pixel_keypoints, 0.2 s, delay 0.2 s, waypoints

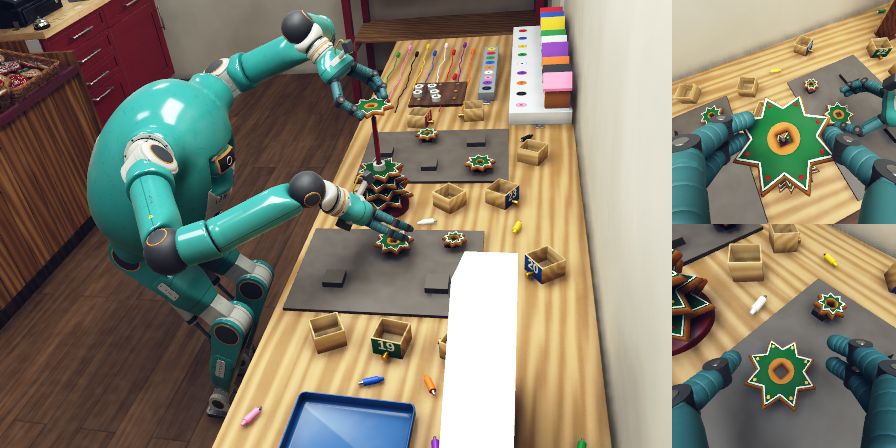R 120 2 1390, 75 29 60, 51 33 -80, 79, tips 0 -49 145, 12 47 146, -12 48 146. L 76 -266 1435, 69 72 1, -61 59 -52, 66, tips 0 45 145, 12 -35 146, -12 -41 147. Base. Camera 866, -14 -82 -56

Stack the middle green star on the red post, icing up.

R514474500542489498567510502t500500500i500501500m500500501 L498264502526335505543312499t500496500i500501500m500507500 B500500500
